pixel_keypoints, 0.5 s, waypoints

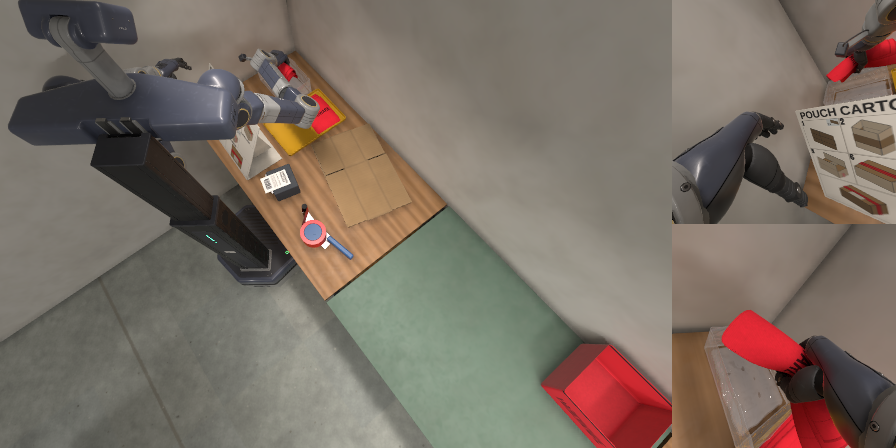R -265 -709 1434, 7 18 98, 23 -96 16, 0, tips 20 48 120, 23 63 127, 3 58 125, -13 53 122, -28 53 110. L -613 -577 1256, 10 8 99, -23 97 -6, 96, tips 15 12 123, 21 -106 124, 4 -106 125, -13 -107 122, -28 -104 102. Base. Camera 1266, -4 -33 -94

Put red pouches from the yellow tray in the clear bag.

R432234522440263521444258518t501526483i496470487m502489494r500499500l500500500 L329259500 B500500500
